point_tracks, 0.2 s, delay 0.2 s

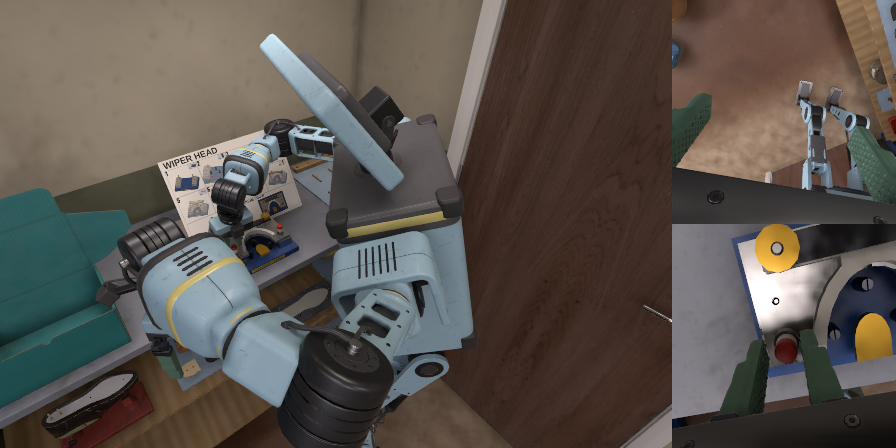R -305 60 1180, -14 66 74, 78 -39 50, 27. L -250 194 671, -3 77 64, 4 -64 77, 110. Base. Camera 1770, 3 -77 -64
0: (230.0, 216.1, 1.092)
1: (224.9, 246.6, 1.169)
2: (239.2, 240.1, 1.192)
10: (169.7, 291.2, 0.594)
11: (198.5, 307.0, 0.721)
12: (173.2, 373.9, 0.621)
base: (0.000, 0.000, 0.000)

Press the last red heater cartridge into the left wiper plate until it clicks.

0: (218.3, 197.0, 1.044)
1: (213.9, 230.0, 1.121)
2: (229.0, 223.5, 1.144)
10: (170.1, 291.2, 0.594)
11: (198.7, 307.0, 0.721)
12: (173.5, 373.9, 0.621)
